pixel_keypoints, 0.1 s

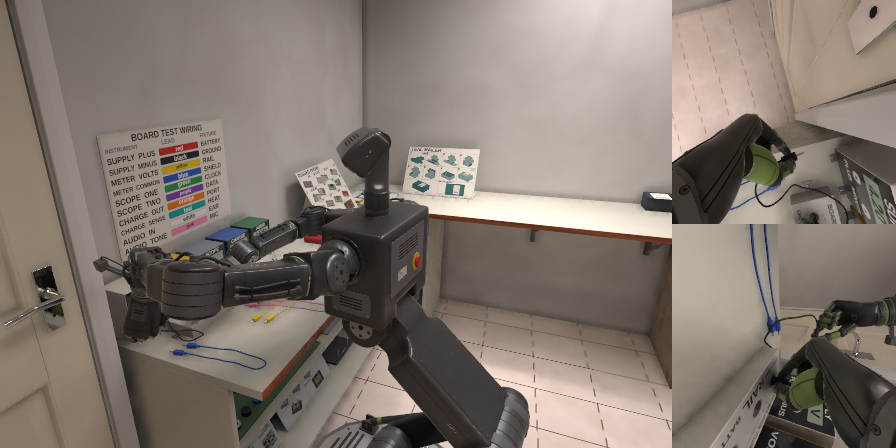R -411 251 1199, -73 61 31, -13 31 -94, 0, tips 15 36 123, 16 58 126, 6 45 63, -11 43 56, -22 42 51. L -468 258 1040, -13 45 88, 17 -87 47, 1, tips 17 -35 124, 17 -57 126, 7 -45 62, -10 -43 56, -22 -42 51. Base. Camera 665, -2 -95 -32

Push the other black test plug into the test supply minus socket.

R381596500357627504352635497t500496500i500503500m500500501r500500500l501500500 L296636501311651499309659502t501485495i502515494m500501500r500501500l500500500
